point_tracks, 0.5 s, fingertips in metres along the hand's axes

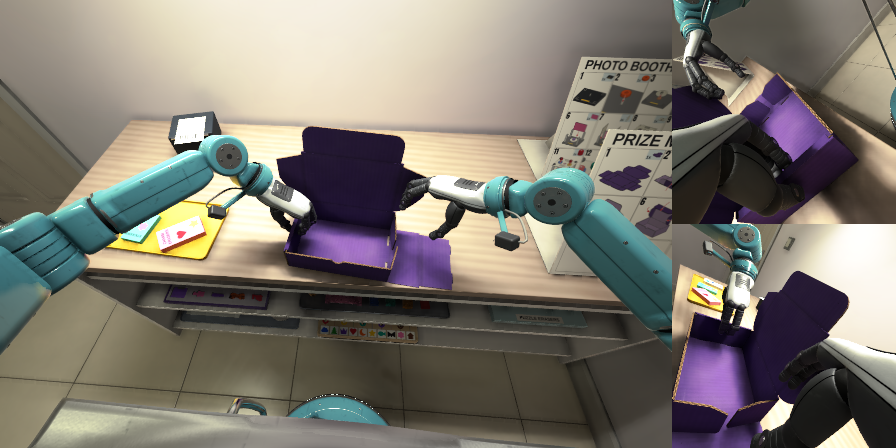R 167 -11 553, -32 51 80, -63 -74 22, 66, tips 15 6 125, 21 87 126, 4 88 125. L -87 10 622, 1 53 85, -99 -10 8, 9, tips 15 -32 124, 21 -56 125, 4 -55 126. Base. Head 5 54. Camera 564, 0 -58 -81
0: (460.3, 179.2, 0.458)
1: (434.6, 234.0, 0.544)
2: (404.4, 202.0, 0.563)
3 thumb: (0.015, 0.006, 0.125)
4 index: (0.021, 0.087, 0.126)
5 middle: (0.004, 0.088, 0.125)
10: (287.5, 194.3, 0.520)
11: (289.5, 226.7, 0.623)
12: (302.2, 228.1, 0.620)
13 thumb: (0.015, -0.032, 0.124)
14 index: (0.021, -0.056, 0.125)
15 middle: (0.004, -0.055, 0.126)
base: (0.000, 0.000, 0.000)
head: (0.079, 0.948)

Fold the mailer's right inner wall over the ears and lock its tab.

0: (502.8, 189.9, 0.464)
1: (462.1, 244.2, 0.540)
2: (438.4, 207.7, 0.569)
4 index: (0.021, 0.087, 0.125)
5 middle: (0.004, 0.087, 0.125)
10: (289.9, 185.5, 0.533)
11: (293.1, 219.2, 0.635)
12: (301.8, 219.5, 0.634)
13 thumb: (0.020, -0.072, 0.105)
14 index: (0.019, -0.031, 0.113)
15 middle: (0.005, -0.042, 0.118)
head: (0.078, 0.949)
